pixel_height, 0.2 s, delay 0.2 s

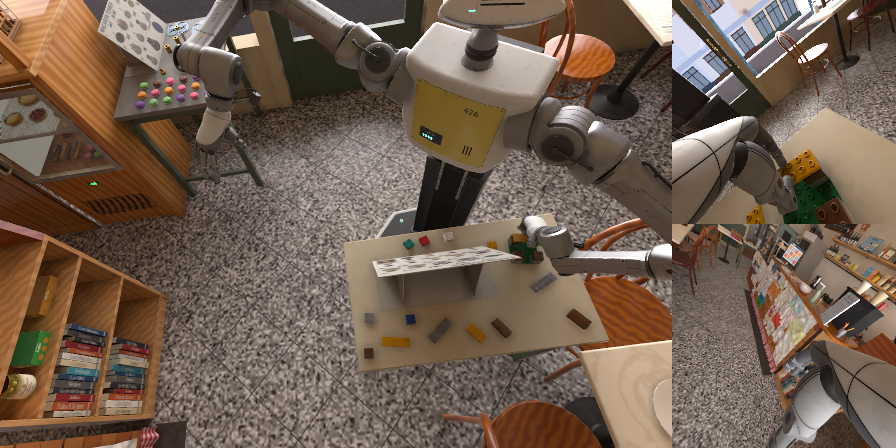R -361 712 570, 0 100 0, -58 0 -82, 104, tips 9 -10 133, 25 112 135, 6 113 135, -11 113 131. L 563 1206 533, 1 100 0, -3 0 -100, 5, tips 17 -35 122, 18 -66 124, 7 -47 73, -11 -44 65. Base. Camera 1268, -10 88 46, 99 11 0

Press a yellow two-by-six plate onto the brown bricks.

R229161557m500500500 L526236060500500500495t500496499i500504498m500500500r500500500
